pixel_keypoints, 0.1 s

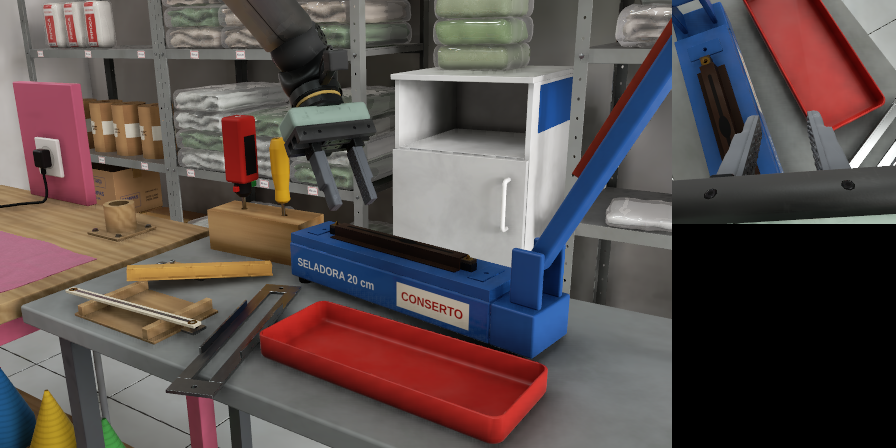R 19 -35 835, 31 91 -27, -87 16 -46, 40. Base. Camera 1169, -3 -96 -29

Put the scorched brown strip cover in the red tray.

R501335508554450520519462512 B500500500
